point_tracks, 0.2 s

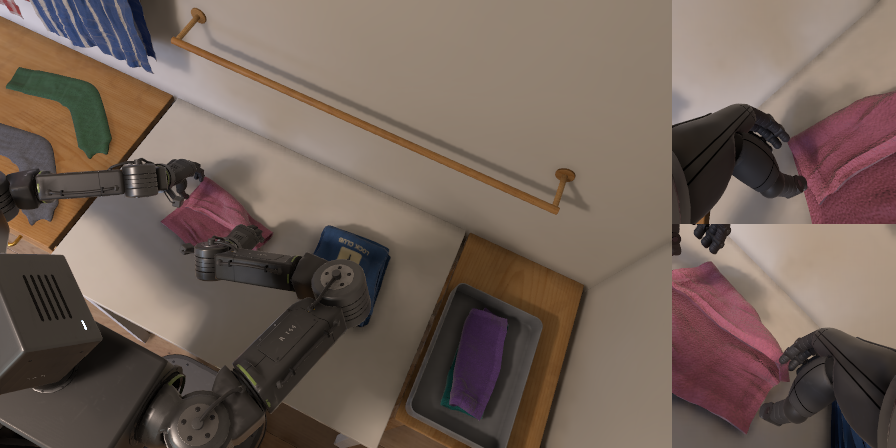R -225 55 1210, -5 38 92, 44 -82 36, 51, tips 12 8 104, 18 71 106, 3 71 106, -11 71 102, -23 73 92. L -360 -94 1269, 1 41 91, -46 81 -36, 44, tips 12 -11 105, 18 -67 105, 3 -68 105, -11 -68 102, -23 -69 92. Base. Camera 1999, 8 -42 -90
0: (234.2, 227.5, 1.100)
1: (233.3, 258.6, 1.198)
2: (248.4, 233.8, 1.223)
3: (0.012, 0.008, 0.104)
4: (0.018, 0.071, 0.106)
5: (0.003, 0.071, 0.106)
6: (-0.011, 0.071, 0.102)
7: (-0.023, 0.073, 0.092)
10: (177.8, 160.7, 1.160)
11: (184.6, 195.7, 1.258)
12: (198.8, 175.7, 1.281)
13: (0.012, -0.011, 0.105)
14: (0.018, -0.067, 0.105)
15: (0.003, -0.068, 0.105)
16: (-0.011, -0.068, 0.102)
17: (-0.023, -0.069, 0.092)
base: (0.000, 0.000, 0.000)

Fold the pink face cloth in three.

0: (233.0, 231.5, 1.105)
1: (232.5, 261.2, 1.204)
2: (247.8, 236.6, 1.229)
4: (0.017, 0.071, 0.106)
10: (181.7, 161.2, 1.155)
11: (185.9, 195.3, 1.254)
12: (203.7, 177.5, 1.275)
13: (0.012, -0.011, 0.104)
14: (0.018, -0.068, 0.105)
17: (-0.023, -0.070, 0.092)
